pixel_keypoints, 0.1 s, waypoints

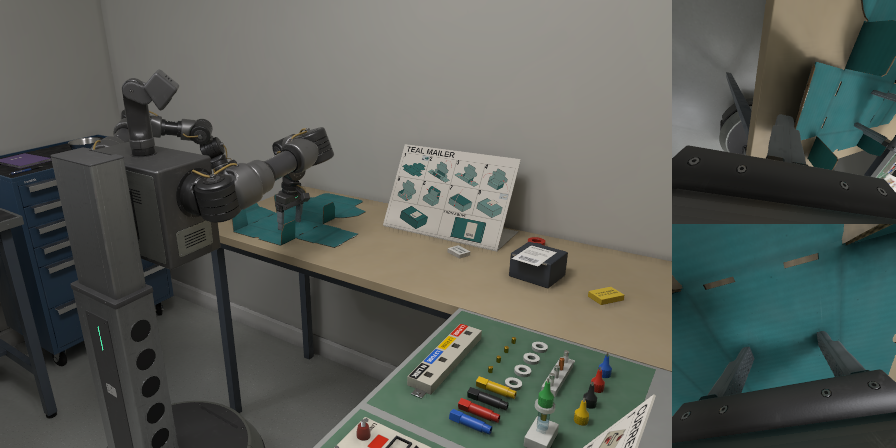R -166 -5 2057, -8 89 44, -60 31 -74, 84. L -388 -96 2199, 40 91 6, 69 -26 -67, 0. Base. Camera 1607, -3 -93 -37

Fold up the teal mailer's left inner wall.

R454455502463493504442508500 L391417493406459492401462495 B500500501
